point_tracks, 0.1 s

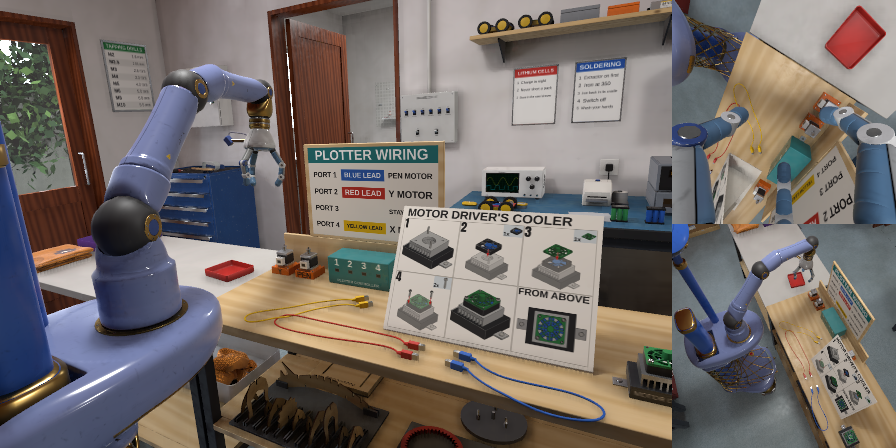R -223 -124 1242, -2 100 9, 50 -7 86, 89, tips 0 -53 146, 46 26 147, -46 26 147. Base. Camera 485, -6 -97 -24
0: (258.6, 138.5, 1.231)
1: (245.4, 180.0, 1.195)
2: (270.3, 180.6, 1.289)
3: (0.000, -0.053, 0.146)
4: (0.046, 0.026, 0.147)
5: (-0.046, 0.026, 0.147)
base: (0.000, 0.000, 0.000)

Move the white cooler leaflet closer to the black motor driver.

0: (258.5, 138.5, 1.231)
1: (245.3, 180.0, 1.195)
2: (270.2, 180.7, 1.290)
4: (0.045, 0.026, 0.147)
5: (-0.045, 0.026, 0.147)
base: (0.002, -0.053, 0.001)
